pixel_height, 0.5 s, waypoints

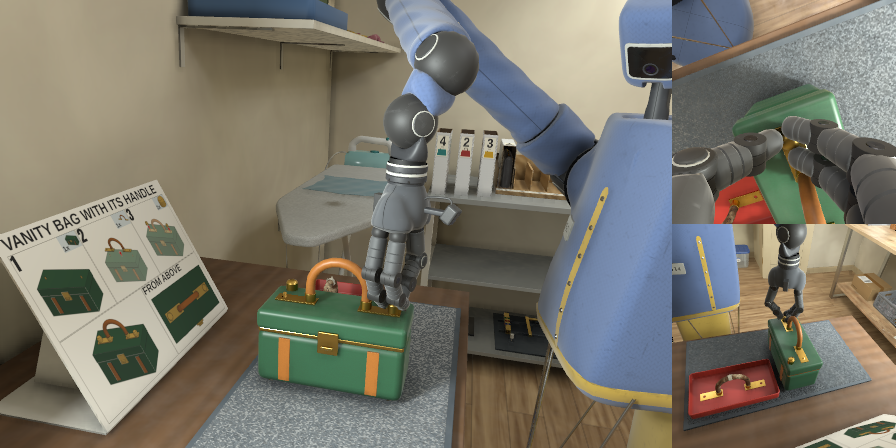R 109 332 791, 0 100 -1, -61 -1 -80, 1, tips 0 -13 175, 15 7 175, -15 15 178. Camera 496, 1 27 96, 100 -5 0

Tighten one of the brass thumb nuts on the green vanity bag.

R395294165501508500516t500491501i500514503m500506500
